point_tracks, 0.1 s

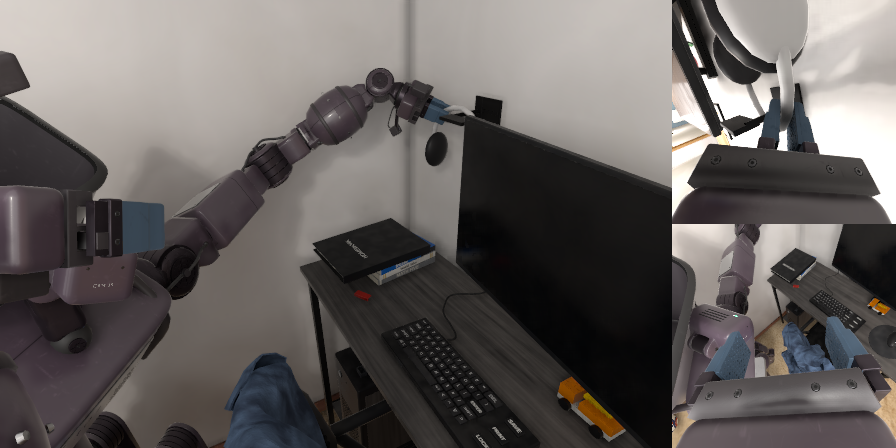R -204 2 349, 28 -2 96, 96 0 -28, 94. L 265 -273 1005, 89 44 -11, 43 -75 50, 13. Camera 1456, -9 -88 -47
0: (-75.8, 230.0, 0.234)
1: (48.0, 225.4, 0.365)
2: (153.8, 225.6, 0.333)
10: (398.0, 93.4, 1.019)
11: (443.9, 109.1, 1.013)
12: (439.9, 117.1, 0.997)

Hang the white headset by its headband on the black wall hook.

0: (-75.9, 230.5, 0.234)
1: (47.9, 225.7, 0.365)
2: (153.8, 226.0, 0.333)
10: (397.9, 95.4, 1.021)
11: (443.0, 112.2, 1.012)
12: (440.6, 117.2, 1.002)
